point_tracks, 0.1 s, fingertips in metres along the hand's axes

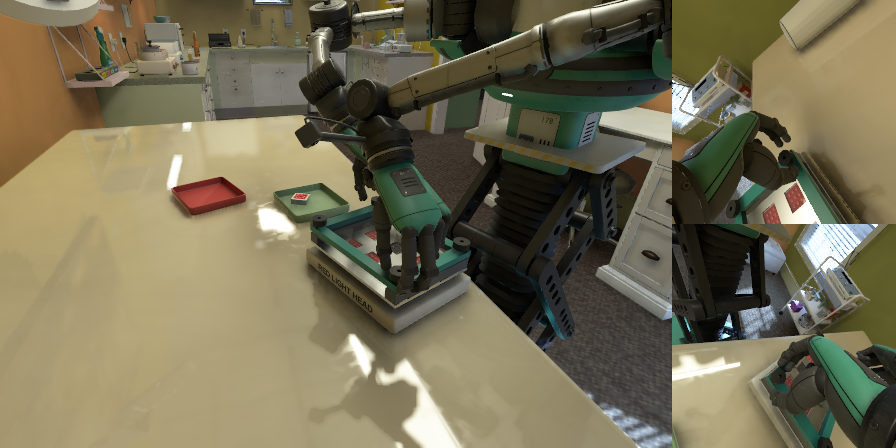R 75 -50 689, -1 88 48, 88 23 -41, 37, tips 15 21 124, 23 73 125, 6 72 125, -10 40 66, -22 39 59. L 80 63 484, -1 88 47, -41 -43 80, 37, tips 15 -20 124, 24 -72 125, 6 -73 126, -10 -40 66, -21 -39 60. Base. Camera 380, 1 -88 -47
0: (379.8, 131.8, 0.632)
1: (361.6, 193.1, 0.701)
2: (390.0, 199.2, 0.678)
3 thumb: (0.015, 0.021, 0.124)
4 index: (0.023, 0.073, 0.125)
5 middle: (0.006, 0.072, 0.125)
6 ring: (-0.010, 0.040, 0.066)
7 little: (-0.022, 0.039, 0.059)
10: (404.9, 185.9, 0.428)
11: (384.7, 260.3, 0.507)
12: (408.8, 283.8, 0.461)
13 thumb: (0.015, -0.020, 0.124)
14 index: (0.024, -0.072, 0.125)
15 middle: (0.006, -0.073, 0.126)
16 ring: (-0.010, -0.040, 0.066)
17 little: (-0.021, -0.039, 0.060)
base: (0.000, 0.000, 0.000)

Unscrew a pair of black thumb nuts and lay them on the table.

0: (380.5, 132.4, 0.633)
1: (365.9, 192.0, 0.710)
2: (387.0, 202.1, 0.670)
4 index: (0.024, 0.073, 0.125)
7 little: (-0.021, 0.039, 0.058)
10: (406.0, 185.4, 0.428)
11: (394.2, 258.1, 0.511)
12: (400.7, 284.2, 0.460)
13 thumb: (0.016, -0.020, 0.124)
14 index: (0.024, -0.073, 0.125)
16 ring: (-0.010, -0.040, 0.065)
